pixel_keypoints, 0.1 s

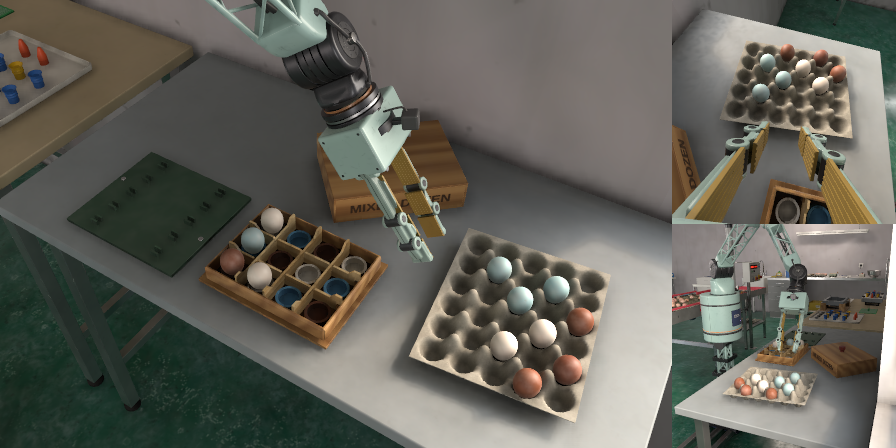R 141 20 1041, 48 76 44, -43 64 -64, 50. Base. Camera 876, 1 -69 -72

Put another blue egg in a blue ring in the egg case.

R593430503632495502619538503 B500500500
